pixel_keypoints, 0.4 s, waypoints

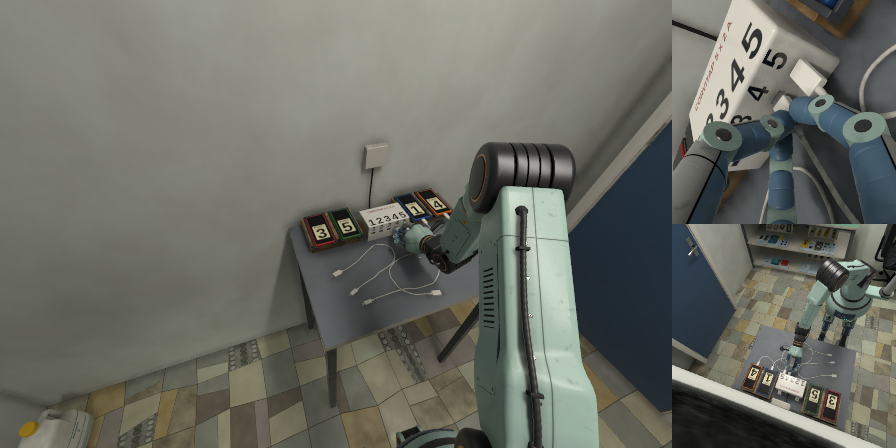R 228 25 916, -28 -23 93, 17 94 28, 3, tips 0 0 145, 13 5 148, -13 5 148. Base. Camera 713, 0 -71 -70

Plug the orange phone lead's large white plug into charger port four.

R583525505564507505563511502t500504498i486495493m514495493
